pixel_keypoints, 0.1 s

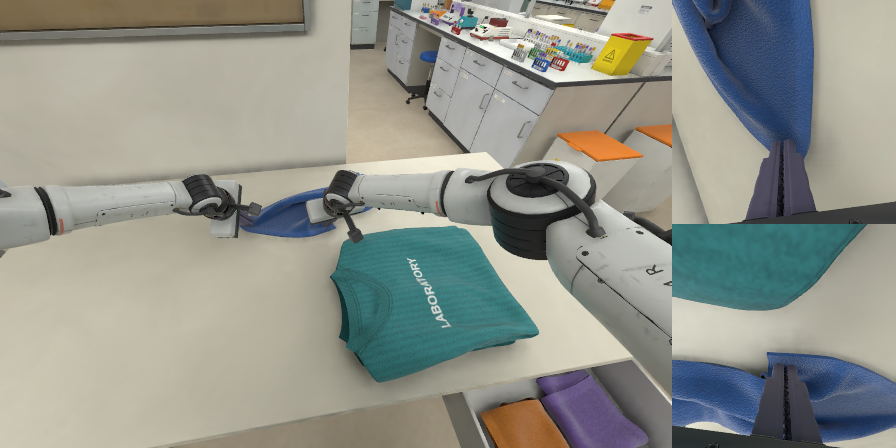R -27 -7 749, -17 23 96, -94 24 -23, 3. L -253 -7 748, 1 19 98, -1 98 -19, 3. Base. Head 0 46. Camera 1372, 0 -70 -72

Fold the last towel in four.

R505479502503494503493498501 L405478513420501510421485512 B500500520
